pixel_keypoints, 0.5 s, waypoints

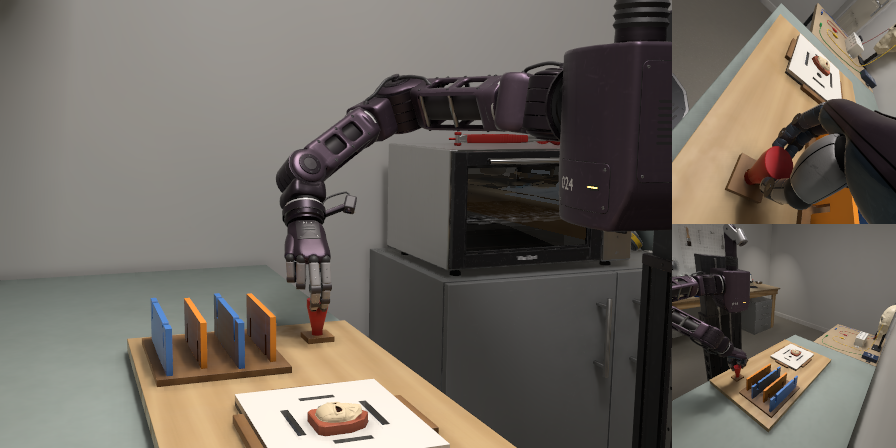R -28 111 1163, -1 99 14, 15 14 -98, 25, tips 13 21 104, 20 59 105, 6 59 105, -8 34 53, -18 33 48. Base. Camera 356, 0 -99 -14

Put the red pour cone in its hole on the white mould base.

R480452496479571489482577502t501517495i499490498m499491497r500500497l501500497 B500500500
